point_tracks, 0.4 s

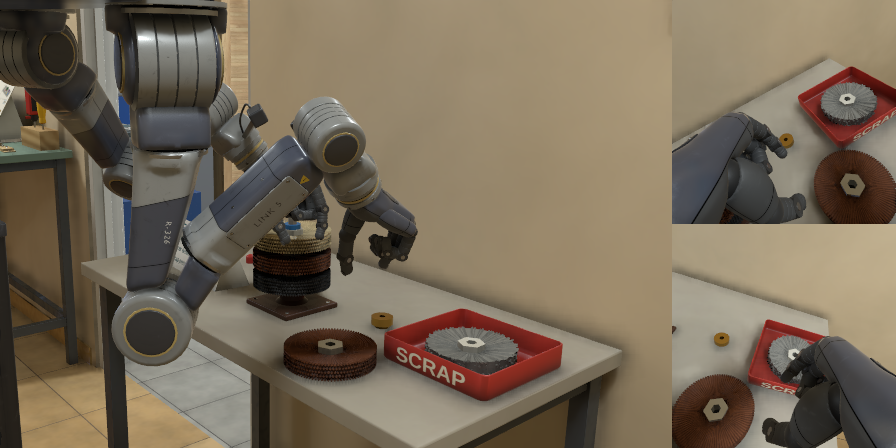R 42 52 1033, -19 84 51, 85 -11 51, 28, tips 15 17 124, 15 77 125, 6 43 75, -10 40 66, -21 39 59. L -53 15 1180, 16 98 -6, -85 11 -51, 28, tips 15 -17 124, 15 -77 125, 6 -44 74, -10 -41 66, -21 -39 59. Base. Camera 473, 2 -97 -23
0: (385.8, 184.9, 0.973)
1: (350.8, 264.0, 1.021)
2: (380.2, 259.1, 1.046)
3: (0.015, 0.017, 0.124)
4: (0.015, 0.077, 0.125)
5: (0.006, 0.043, 0.075)
6: (-0.010, 0.040, 0.066)
7: (-0.021, 0.039, 0.059)
10: (288.5, 156.8, 1.187)
11: (287.3, 234.5, 1.168)
12: (314.3, 230.9, 1.193)
13: (0.015, -0.017, 0.124)
14: (0.015, -0.077, 0.125)
15: (0.006, -0.044, 0.074)
16: (-0.010, -0.041, 0.066)
17: (-0.021, -0.039, 0.059)
base: (0.000, 0.000, 0.000)

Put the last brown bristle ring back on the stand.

0: (382.7, 235.5, 0.990)
1: (348.3, 311.1, 1.038)
2: (377.4, 305.3, 1.062)
4: (0.015, 0.076, 0.125)
5: (0.006, 0.043, 0.074)
10: (288.3, 198.7, 1.203)
11: (287.0, 276.0, 1.184)
12: (313.8, 271.5, 1.209)
14: (0.015, -0.076, 0.125)
